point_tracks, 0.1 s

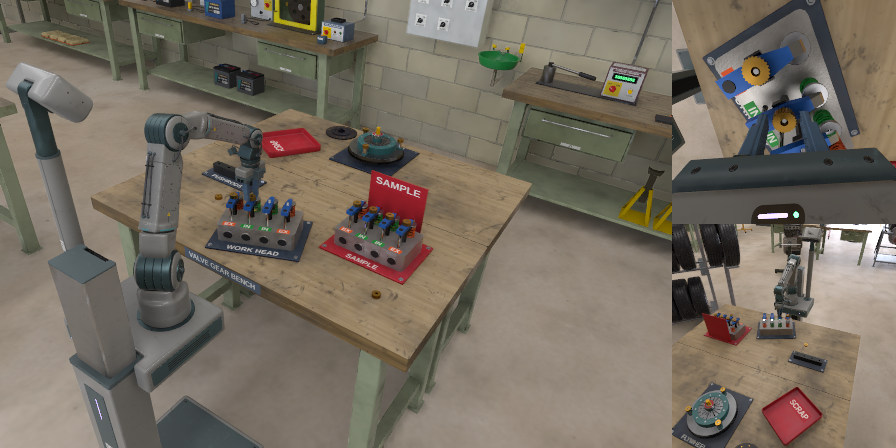R -302 -104 1788, -6 84 54, 51 -44 74, 39. Base. Camera 2050, 6 -83 -55
0: (249.5, 163.6, 1.724)
1: (245.1, 197.3, 1.766)
2: (255.6, 190.7, 1.810)
base: (0.000, 0.000, 0.000)

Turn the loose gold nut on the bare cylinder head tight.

0: (249.2, 164.0, 1.724)
1: (248.1, 198.4, 1.764)
2: (252.5, 190.4, 1.814)
